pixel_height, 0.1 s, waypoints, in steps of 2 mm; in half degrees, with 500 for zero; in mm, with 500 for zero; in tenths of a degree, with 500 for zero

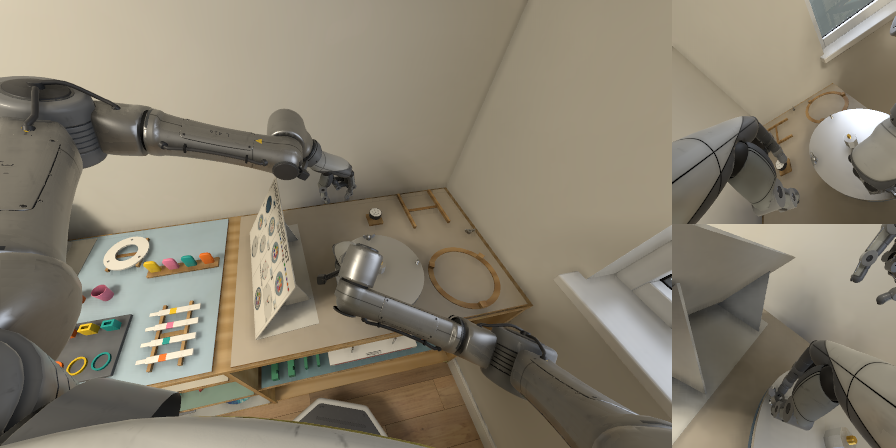R 16 652 377, 0 100 0, -19 0 98, 5, tips 16 35 135, 17 65 136, 7 48 73, -11 45 64. L 4 474 506, 0 100 0, -93 0 -35, 24, tips 14 -23 135, 17 -79 136, 7 -47 80, -11 -44 71. Base. Camera 1628, 0 76 65, 100 0 0

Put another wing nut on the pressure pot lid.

R340271487501500499495t501507498i501493498m500500500r500500500 L337197577500500500499t500500500i500500500m500501500r500500500 B500500500
